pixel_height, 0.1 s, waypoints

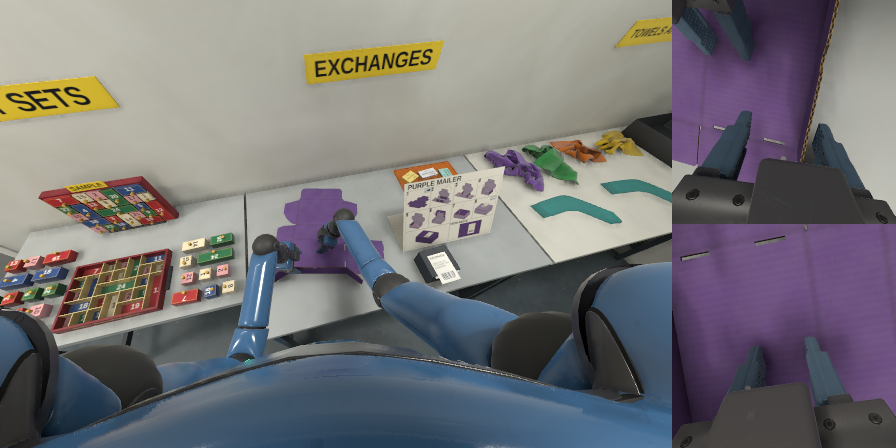R -67 853 451, -42 91 0, -1 0 100, 44. L -151 798 351, 25 95 20, -1 20 -98, 66. Base. Camera 873, 0 84 55, 100 0 0

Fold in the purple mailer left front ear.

R319247006499500499501 L294263071496499502500 B501500500
